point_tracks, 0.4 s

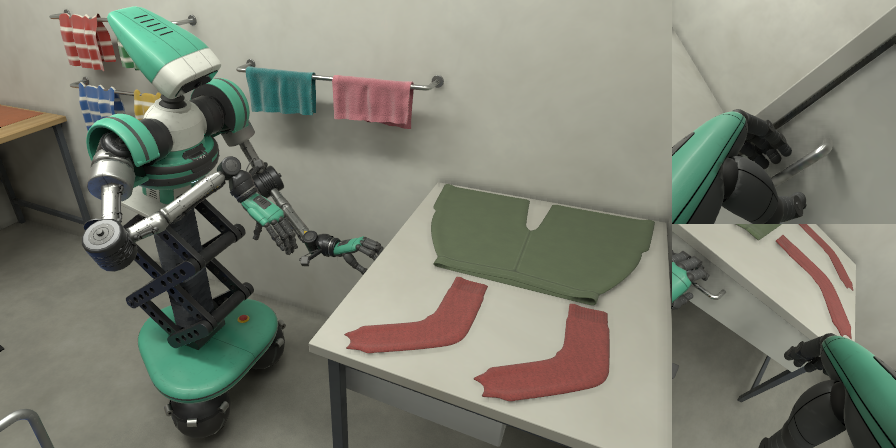R -162 45 1333, 4 87 50, 88 21 -42, 96, tips 15 -12 123, 21 106 124, 4 106 125, -13 107 122, -28 104 102. L 115 131 1494, 75 66 -8, -46 60 65, 41, tips 15 -19 124, 21 -74 125, 4 -74 125, -12 -75 122, -28 -78 110. Base. Camera 976, -4 -87 -50
0: (268.9, 199.4, 1.273)
1: (255.4, 235.2, 1.358)
2: (292.2, 244.9, 1.309)
3: (0.015, -0.012, 0.123)
4: (0.021, 0.106, 0.124)
5: (0.004, 0.106, 0.125)
6: (-0.013, 0.107, 0.122)
7: (-0.028, 0.104, 0.102)
10: (343.3, 240.5, 1.504)
11: (368.8, 272.9, 1.514)
12: (379.3, 261.6, 1.475)
13: (0.015, -0.019, 0.124)
14: (0.021, -0.074, 0.125)
15: (0.004, -0.074, 0.125)
16: (-0.012, -0.075, 0.122)
17: (-0.028, -0.078, 0.110)
base: (0.000, 0.000, 0.000)

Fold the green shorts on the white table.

0: (268.7, 199.3, 1.273)
1: (255.3, 235.2, 1.358)
2: (292.1, 244.9, 1.309)
10: (346.3, 242.2, 1.501)
11: (371.7, 274.7, 1.511)
12: (382.4, 263.4, 1.471)
13: (0.015, -0.018, 0.125)
14: (0.021, -0.075, 0.125)
16: (-0.012, -0.076, 0.122)
